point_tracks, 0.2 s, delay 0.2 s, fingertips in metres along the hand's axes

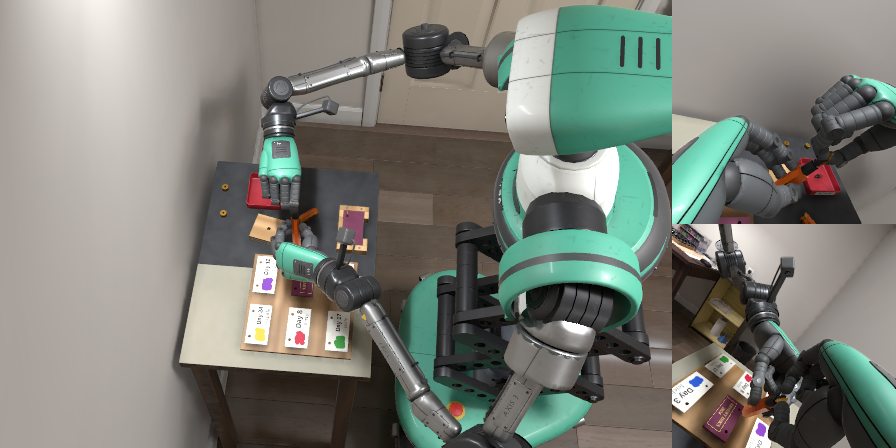R -83 -28 1343, 3 87 49, 9 49 -87, 2, tips 18 34 107, 19 58 108, 6 44 74, -10 40 66, -21 39 60. L -81 9 1357, -7 -52 85, 100 -4 6, 10, tips 15 -31 126, 24 -57 126, 5 -56 126, -10 -43 57, -21 -39 54. Base. Camera 1988, 4 -52 -85
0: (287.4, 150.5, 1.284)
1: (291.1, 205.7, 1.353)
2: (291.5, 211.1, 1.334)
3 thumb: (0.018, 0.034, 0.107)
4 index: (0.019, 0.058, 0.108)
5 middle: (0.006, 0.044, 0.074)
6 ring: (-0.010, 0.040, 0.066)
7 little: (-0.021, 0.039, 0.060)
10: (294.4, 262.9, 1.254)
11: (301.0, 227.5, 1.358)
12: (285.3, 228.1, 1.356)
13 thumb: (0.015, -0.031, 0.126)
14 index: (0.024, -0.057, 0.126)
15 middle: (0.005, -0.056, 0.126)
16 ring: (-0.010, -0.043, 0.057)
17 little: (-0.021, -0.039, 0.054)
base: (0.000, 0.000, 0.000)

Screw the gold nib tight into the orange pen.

0: (287.2, 150.2, 1.287)
1: (293.7, 205.5, 1.354)
2: (288.4, 210.1, 1.339)
3 thumb: (0.017, 0.034, 0.106)
4 index: (0.019, 0.054, 0.107)
6 ring: (-0.010, 0.040, 0.065)
7 little: (-0.021, 0.039, 0.059)
10: (294.5, 262.9, 1.254)
11: (298.4, 227.5, 1.357)
12: (288.0, 227.9, 1.356)
13 thumb: (0.017, -0.056, 0.117)
14 index: (0.021, -0.047, 0.122)
15 middle: (0.005, -0.044, 0.119)
16 ring: (-0.010, -0.042, 0.057)
